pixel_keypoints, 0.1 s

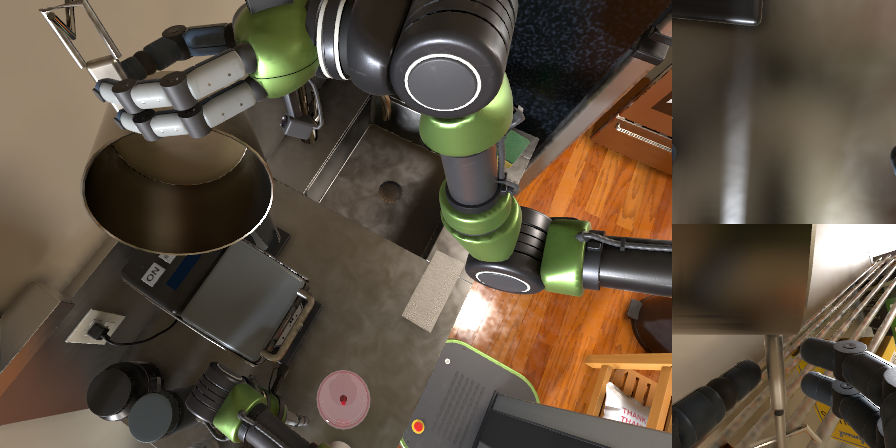R -152 -100 269, -94 34 -10, 33 74 -59, 23, tips 0 -23 145, 12 18 146, -12 17 146. L -133 391 802, 2 35 94, 86 47 -20, 126, tips 0 75 145, 12 -74 147, -12 -74 147. Camera 929, -2 -35 -94

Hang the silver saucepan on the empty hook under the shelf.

R447229503295264533294338472t500488500i500515500m500515500 L428773500467791500412736500
